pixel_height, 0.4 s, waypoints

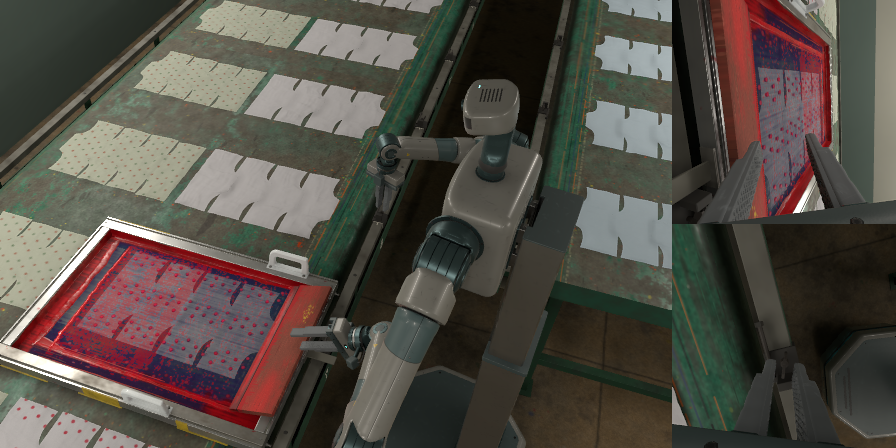R 190 1564 1692, -1 100 0, 74 1 -67, 20. L -72 1503 1075, -86 42 28, -42 -91 6, 50. Base. Camera 1630, 1 70 71, 100 -2 0

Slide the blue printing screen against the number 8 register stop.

R366201122510457506500 L259344155530468471500 B500500500
